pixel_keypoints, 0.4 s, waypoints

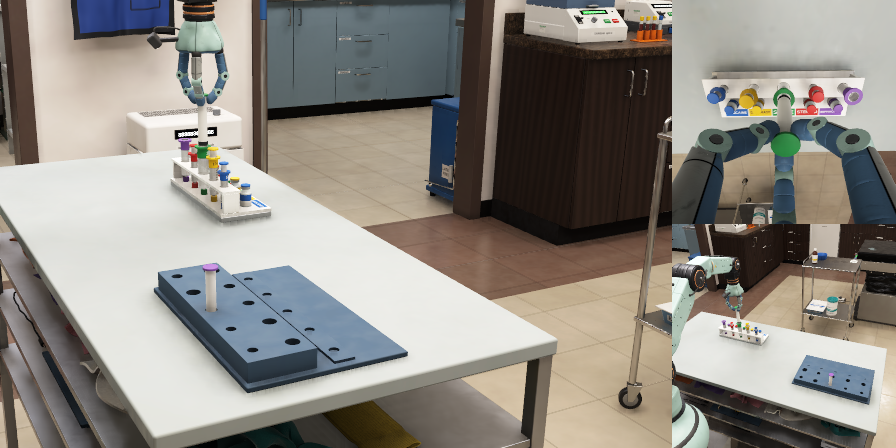R -262 -246 1806, -1 95 32, 4 -32 95, 13, tips 0 -13 146, 13 8 146, -13 8 146. Base. Camera 540, 2 -95 -31

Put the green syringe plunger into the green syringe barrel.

R364250507365343510367339503t500507497i491494495m509494495 B500500500
